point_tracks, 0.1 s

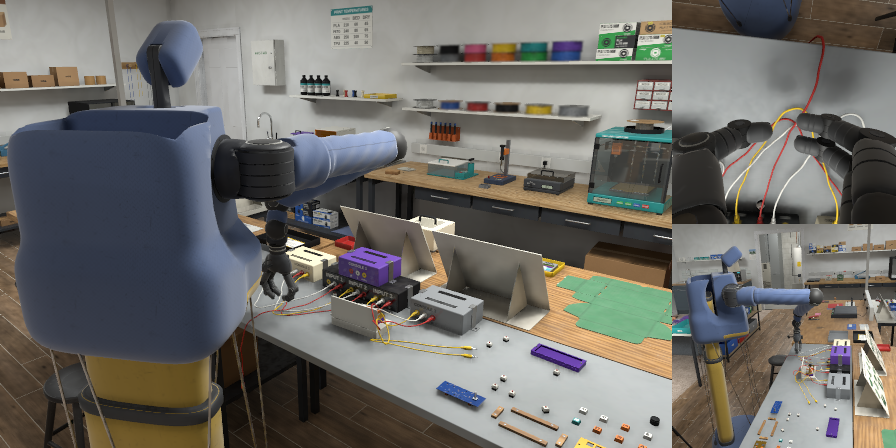R -201 266 1892, 2 95 30, -77 -18 61, 26, tips 0 -25 159, 15 23 160, -15 23 160. Base. Camera 890, -1 -95 -30
0: (277.5, 266.2, 1.856)
1: (283.7, 298.9, 1.878)
2: (274.7, 295.5, 1.906)
3: (0.000, -0.025, 0.159)
4: (0.015, 0.023, 0.160)
5: (-0.015, 0.023, 0.160)
base: (0.000, 0.000, 0.000)

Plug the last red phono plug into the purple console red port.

0: (273.5, 268.8, 1.844)
1: (279.7, 301.7, 1.866)
2: (270.6, 298.3, 1.894)
4: (0.015, 0.024, 0.160)
5: (-0.015, 0.024, 0.160)
